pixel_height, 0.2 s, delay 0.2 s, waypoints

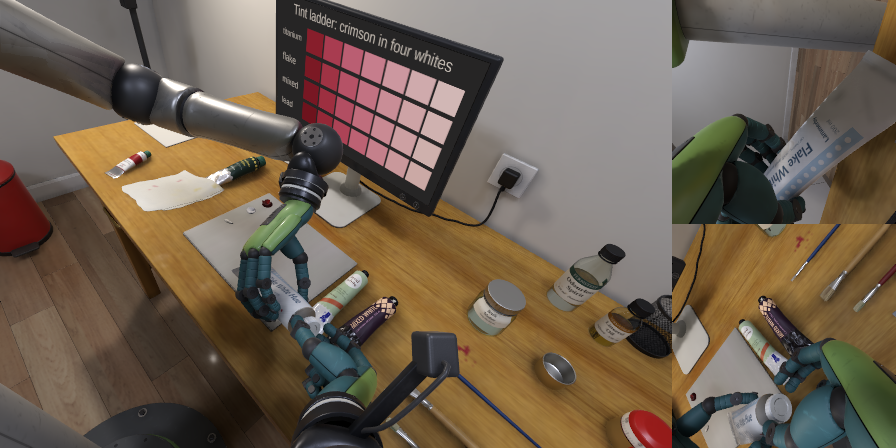R 21 358 189, -48 33 81, 69 72 12, 38, tips 15 20 125, 24 73 126, 6 73 125, -10 40 65, -22 39 59. L -21 381 242, 35 72 -60, 85 3 53, 40, tips 15 -20 124, 21 -75 125, 4 -75 125, -13 -73 122, -28 -71 109. Camera 520, 9 68 73, 99 -13 0

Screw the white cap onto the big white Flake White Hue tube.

R313330163529482457500t500499500i500500500m500501500r500500501l500500500 L283301139500500500486t501479495i499511498m499508498r501503499l500500500
